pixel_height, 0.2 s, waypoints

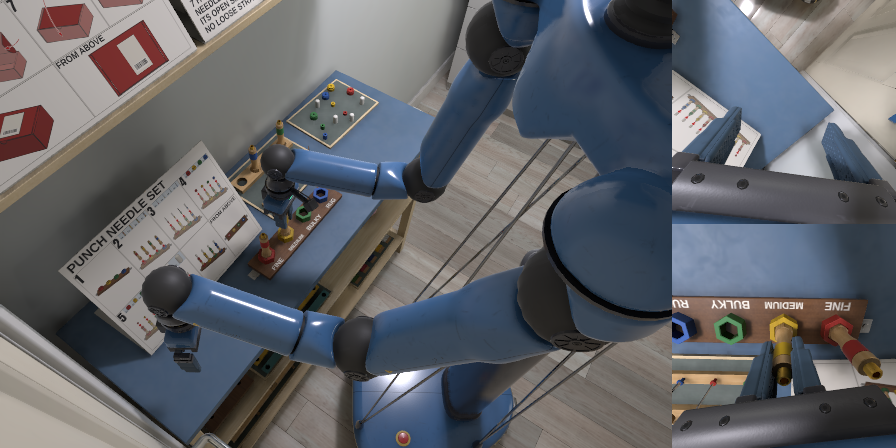R -104 1047 701, 0 100 0, -39 0 -92, 21. L -242 927 335, 0 100 0, -1 0 -100, 94. Base. Camera 1143, 2 84 55, 100 -3 0

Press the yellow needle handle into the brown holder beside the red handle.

R283221085500500500479 L196340216 B500500500
